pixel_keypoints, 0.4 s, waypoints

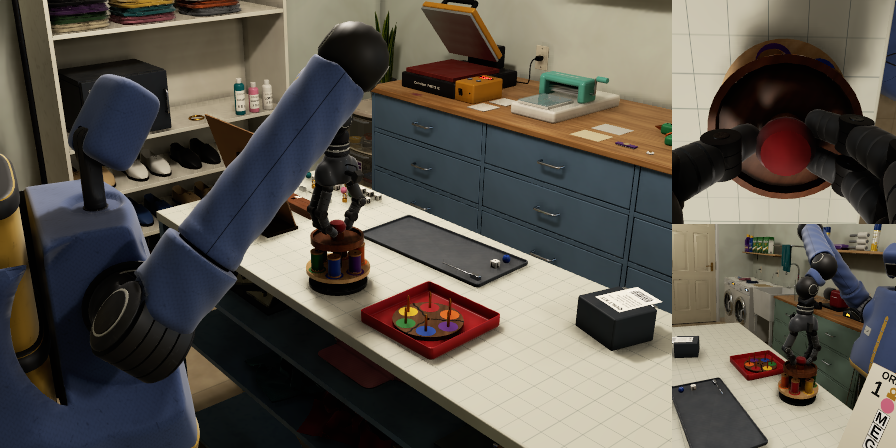R 5 3 1941, 2 93 38, -82 23 -52, 31, tips 0 -28 176, 15 24 177, -15 27 178. Camera 899, -2 -92 -38

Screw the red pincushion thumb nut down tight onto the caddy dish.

R499428501508499492492498510t500528488i500482493m500475491
